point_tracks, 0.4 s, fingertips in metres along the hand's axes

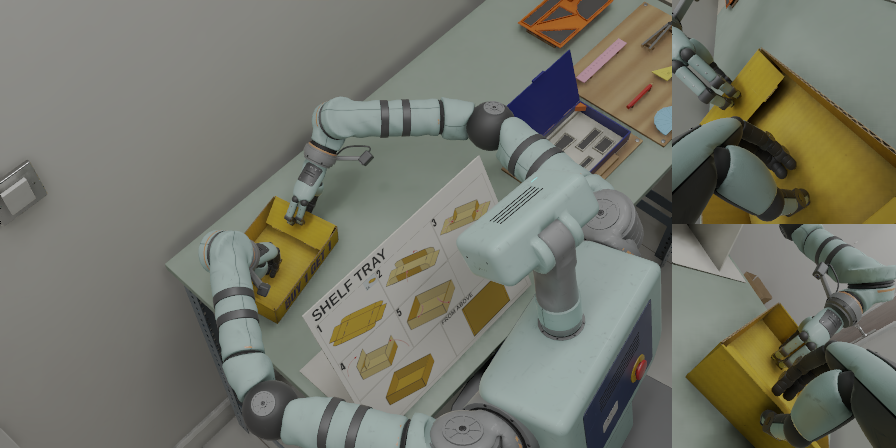R -62 -15 1752, -13 67 73, -53 58 -62, 18, tips 13 25 103, 17 52 103, 4 58 102. L -134 103 1718, -4 63 77, -51 65 -56, 20, tips 12 -22 104, 18 -55 104, 4 -56 105. Base. Camera 2340, -6 -55 -83
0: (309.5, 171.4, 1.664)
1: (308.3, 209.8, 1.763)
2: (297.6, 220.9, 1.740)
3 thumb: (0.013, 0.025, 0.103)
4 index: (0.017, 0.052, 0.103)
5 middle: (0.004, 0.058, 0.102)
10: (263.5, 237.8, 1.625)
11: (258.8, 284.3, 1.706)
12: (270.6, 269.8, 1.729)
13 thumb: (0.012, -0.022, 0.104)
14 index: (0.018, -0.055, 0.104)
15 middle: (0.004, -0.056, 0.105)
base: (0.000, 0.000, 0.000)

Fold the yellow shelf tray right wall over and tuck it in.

0: (307.6, 173.9, 1.664)
1: (308.1, 210.8, 1.767)
2: (294.5, 225.0, 1.737)
3 thumb: (0.013, 0.022, 0.104)
4 index: (0.017, 0.061, 0.105)
5 middle: (0.004, 0.062, 0.105)
10: (264.0, 240.2, 1.632)
11: (257.8, 288.5, 1.710)
12: (272.2, 270.8, 1.738)
14 index: (0.019, -0.073, 0.107)
15 middle: (0.003, -0.057, 0.105)
base: (0.000, 0.000, 0.001)
